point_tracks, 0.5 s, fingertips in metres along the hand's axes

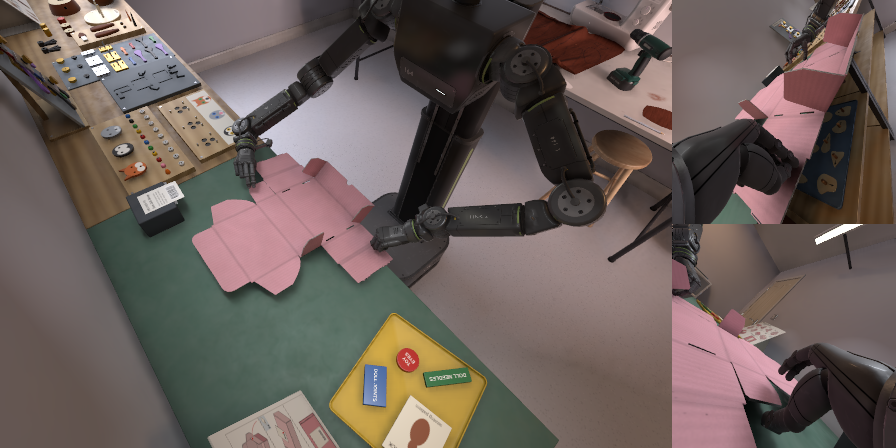R -269 -128 1054, 9 98 18, 13 17 -98, 49, tips 13 9 104, 20 70 105, 6 70 105, -8 34 55, -18 32 50. L 126 63 977, -28 54 80, 96 18 22, 0, tips 12 -40 99, 22 -41 105, 3 -40 103, -8 -35 50, -18 -34 46. Base. Camera 1629, 4 -56 -83
0: (246.3, 144.9, 1.032)
1: (252.6, 182.6, 1.087)
2: (250.0, 183.6, 1.020)
3 thumb: (0.013, 0.009, 0.104)
4 index: (0.020, 0.070, 0.105)
5 middle: (0.006, 0.070, 0.105)
6 ring: (-0.008, 0.034, 0.055)
7 little: (-0.018, 0.032, 0.050)
10: (394.1, 222.5, 0.882)
11: (380.3, 244.7, 0.979)
12: (374.0, 243.6, 0.975)
13 thumb: (0.012, -0.040, 0.099)
14 index: (0.022, -0.041, 0.105)
15 middle: (0.003, -0.040, 0.103)
16 ring: (-0.008, -0.035, 0.050)
17 little: (-0.018, -0.034, 0.046)
base: (0.000, 0.000, 0.000)

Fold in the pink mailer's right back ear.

0: (249.4, 151.3, 1.023)
1: (255.4, 188.9, 1.078)
2: (253.0, 190.4, 1.011)
7 little: (-0.018, 0.033, 0.049)
10: (394.1, 223.0, 0.884)
11: (380.3, 245.0, 0.982)
12: (374.0, 243.9, 0.977)
13 thumb: (0.009, -0.036, 0.101)
14 index: (0.021, -0.041, 0.106)
15 middle: (0.003, -0.040, 0.104)
17 little: (-0.018, -0.034, 0.045)
